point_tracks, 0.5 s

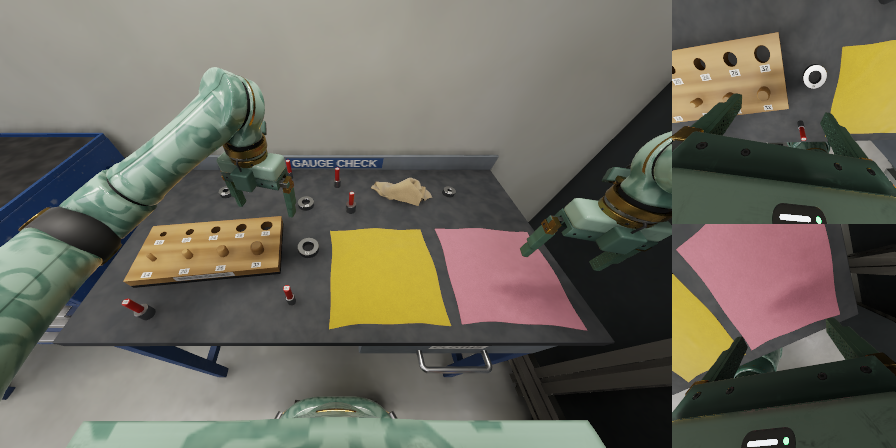R 432 61 427, 1 65 76, 97 19 -17, 110. L -153 -41 487, 0 65 76, 97 20 -16, 110. Base. Head 0 50. Camera 1346, 0 -64 -77
0: (622.5, 212.0, 0.335)
1: (523.6, 248.1, 0.438)
2: (601.4, 262.7, 0.416)
10: (248.8, 156.0, 0.396)
11: (292.7, 209.9, 0.477)
12: (238.1, 198.7, 0.498)
base: (0.000, 0.000, 0.000)
head: (-0.001, 0.871)

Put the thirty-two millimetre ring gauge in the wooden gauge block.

0: (622.6, 212.1, 0.335)
1: (523.6, 248.2, 0.438)
2: (601.5, 262.8, 0.415)
10: (271.5, 168.9, 0.420)
11: (307.7, 217.4, 0.502)
12: (258.6, 207.9, 0.521)
head: (-0.002, 0.872)
